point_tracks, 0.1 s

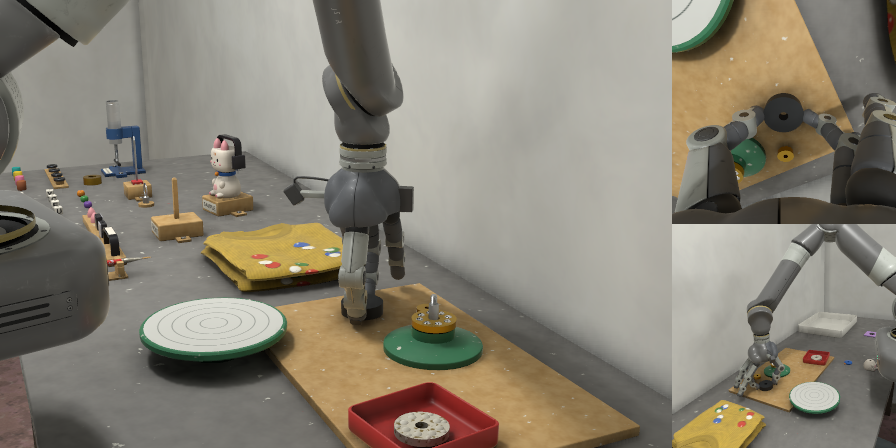R 35 95 1156, 0 96 28, 22 -28 93, 50, tips 0 -38 176, 30 108 170, 0 35 178, -30 108 169. Camera 453, -1 -96 -28
0: (361.9, 207.7, 1.122)
1: (356.3, 304.4, 1.124)
2: (366.5, 285.9, 1.189)
3: (0.000, -0.038, 0.176)
4: (0.030, 0.108, 0.170)
5: (0.000, 0.035, 0.178)
6: (-0.030, 0.108, 0.169)

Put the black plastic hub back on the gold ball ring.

0: (362.0, 183.6, 1.113)
1: (357.6, 279.2, 1.121)
2: (365.7, 265.4, 1.173)
3: (0.000, -0.028, 0.174)
4: (0.030, 0.101, 0.174)
5: (0.000, 0.019, 0.174)
6: (-0.030, 0.099, 0.174)
